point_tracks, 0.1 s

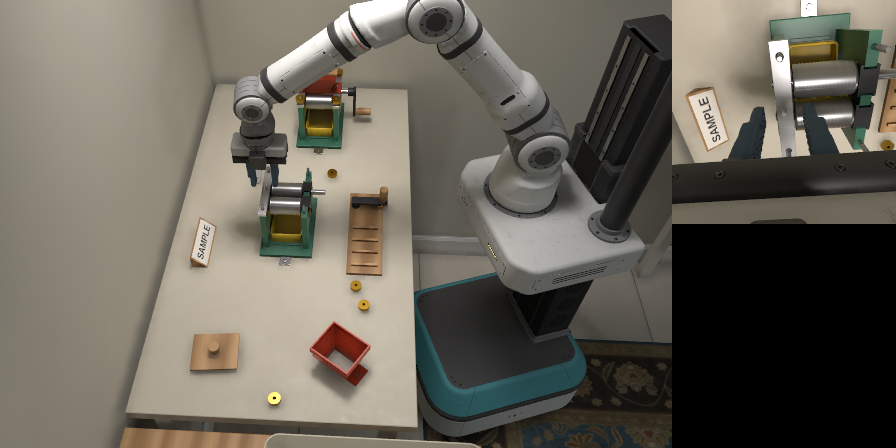R -156 -96 1353, 1 63 78, 100 3 -4, 36. Base. Camera 1142, -1 -63 -77
0: (257.5, 138.8, 1.260)
1: (250.8, 178.8, 1.354)
2: (276.2, 179.5, 1.352)
base: (0.000, 0.000, 0.000)

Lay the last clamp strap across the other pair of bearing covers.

0: (254.4, 122.2, 1.267)
1: (247.9, 163.2, 1.361)
2: (273.2, 163.9, 1.359)
